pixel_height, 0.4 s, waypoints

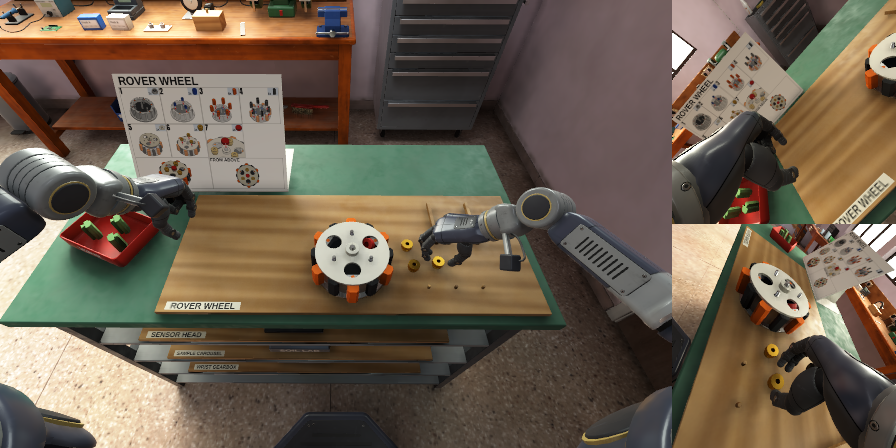R 233 590 363, -1 100 0, -90 0 43, 36, tips 14 21 124, 24 72 126, 6 72 125, -10 40 66, -22 39 59. L -294 466 366, 0 100 0, -26 0 -96, 23, tips 15 -20 125, 15 -73 126, 7 -44 74, -10 -40 66, -21 -39 60. Base. Head 0 52. Camera 639, 0 79 61, 100 0 0

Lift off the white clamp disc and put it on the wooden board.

R441240114500499500502t500500500i500501500m500500500r500500500l500500500 L182221174500500500499t500500500i500500500m500501500r500500500l501500500 B500500500 E505498
